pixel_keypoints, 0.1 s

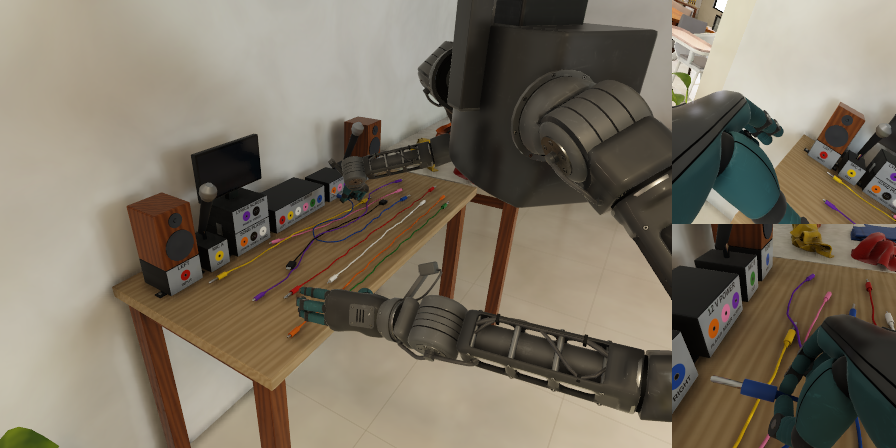R 37 -80 1584, -38 65 66, 63 -34 70, 0, tips 18 36 106, 19 52 108, 6 45 63, -10 43 56. L 1 126 800, -22 0 98, 97 5 22, 96, tips 15 12 123, 21 -106 124, 4 -106 125, -13 -107 122. Base. Camera 726, -1 -89 -46

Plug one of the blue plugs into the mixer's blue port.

R520432516506469517509466516t501504498i501496498m500500503r500499501 L517623500
